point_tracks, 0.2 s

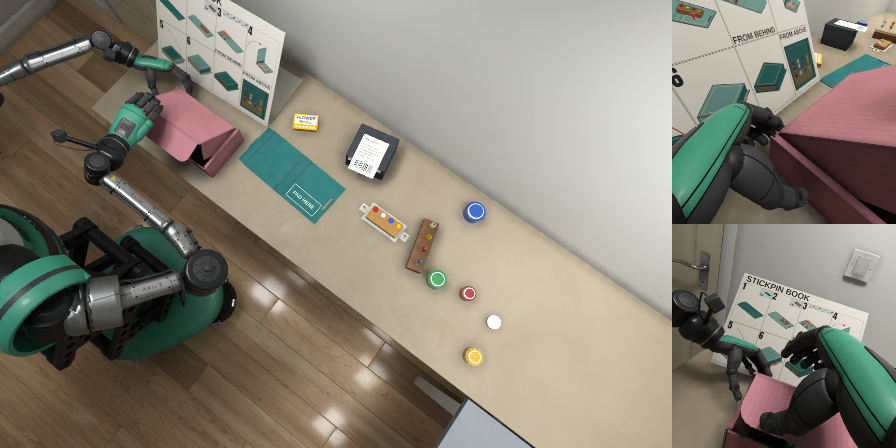R -506 -286 1061, -10 -38 92, 54 -80 -27, 72, tips 15 3 124, 21 91 126, 4 91 126, -13 91 121, -27 90 109. L -478 -379 1224, 27 76 59, -92 38 -8, 70, tips 15 -4 125, 21 -89 126, 4 -89 126, -12 -90 122, -27 -89 109. Base. Camera 1162, 0 -23 -97
0: (120.6, 118.8, 0.951)
1: (131.0, 127.2, 1.074)
2: (145.6, 95.9, 1.048)
3: (0.015, 0.003, 0.124)
4: (0.021, 0.091, 0.126)
5: (0.004, 0.091, 0.126)
6: (-0.013, 0.091, 0.121)
7: (-0.027, 0.090, 0.109)
10: (152.5, 54.8, 1.154)
11: (159.4, 100.9, 1.221)
12: (188.3, 89.9, 1.228)
13: (0.015, -0.004, 0.125)
14: (0.021, -0.089, 0.126)
15: (0.004, -0.089, 0.126)
16: (-0.012, -0.090, 0.122)
17: (-0.027, -0.089, 0.109)
base: (0.000, 0.000, 0.000)

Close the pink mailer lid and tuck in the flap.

0: (118.9, 122.3, 0.952)
1: (129.7, 130.0, 1.075)
2: (144.2, 97.7, 1.047)
3: (0.015, 0.002, 0.124)
4: (0.021, 0.092, 0.126)
5: (0.004, 0.092, 0.125)
6: (-0.013, 0.092, 0.121)
7: (-0.028, 0.094, 0.108)
10: (152.6, 54.9, 1.154)
11: (159.6, 100.9, 1.221)
12: (188.2, 90.1, 1.228)
14: (0.021, -0.087, 0.126)
15: (0.004, -0.090, 0.126)
17: (-0.027, -0.091, 0.109)
